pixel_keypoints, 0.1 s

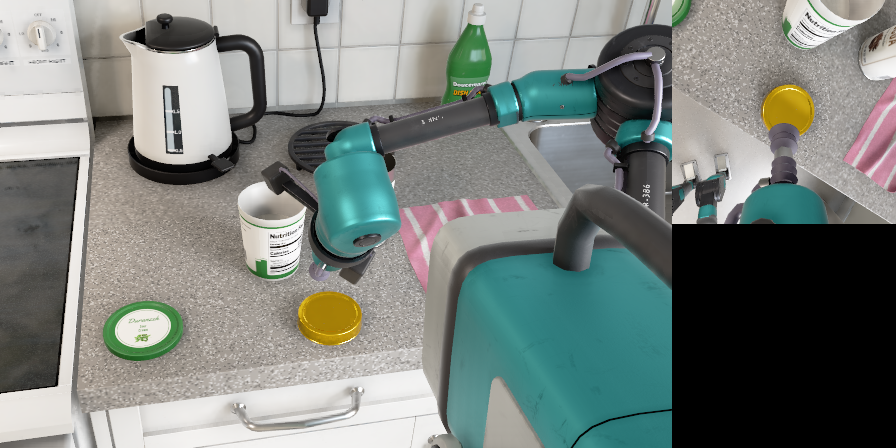R -19 54 876, -22 38 90, 48 -76 44, 40. Camera 685, 5 -80 -60

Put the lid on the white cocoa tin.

R509519519483593524491573505
